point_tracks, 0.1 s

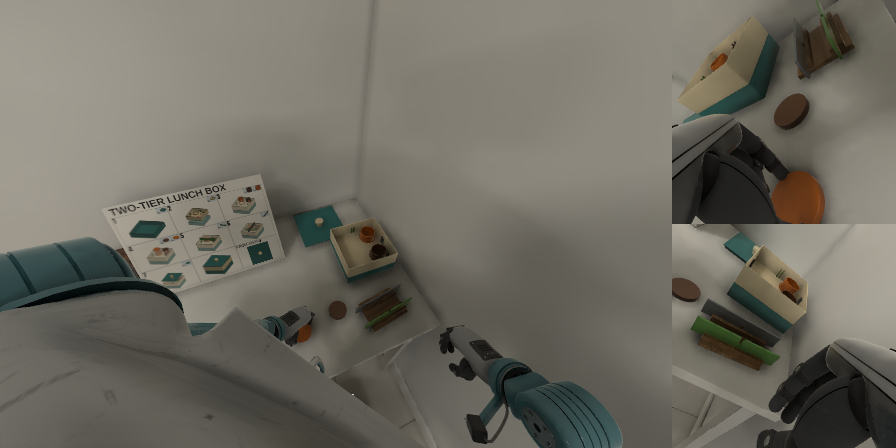R 245 286 480, 0 67 74, -9 -74 67, 18, tips 15 30 124, 21 63 125, 4 63 125. L -95 300 628, 0 66 75, -58 61 -54, 31, tips 15 -15 124, 14 -77 125, 6 -44 72. Base. Head 32 48. Camera 1444, 0 -67 -75
0: (475.8, 341.3, 0.391)
1: (453.5, 367.0, 0.467)
2: (445.8, 346.9, 0.493)
3: (0.015, 0.030, 0.124)
4: (0.021, 0.063, 0.125)
5: (0.004, 0.063, 0.125)
10: (295.2, 314.7, 0.538)
11: (295.0, 337.9, 0.615)
12: (306.9, 322.2, 0.642)
13: (0.015, -0.015, 0.124)
14: (0.014, -0.077, 0.125)
15: (0.006, -0.044, 0.072)
base: (0.000, 0.000, 0.000)
head: (0.563, 0.841)

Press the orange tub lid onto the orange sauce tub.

0: (475.8, 341.2, 0.391)
1: (453.5, 367.0, 0.467)
2: (445.8, 346.8, 0.493)
4: (0.021, 0.064, 0.125)
5: (0.004, 0.064, 0.125)
10: (296.7, 306.2, 0.525)
11: (298.2, 328.6, 0.605)
12: (306.7, 317.5, 0.624)
13: (0.018, -0.049, 0.115)
14: (0.019, -0.044, 0.116)
15: (0.006, -0.044, 0.069)
head: (0.561, 0.841)
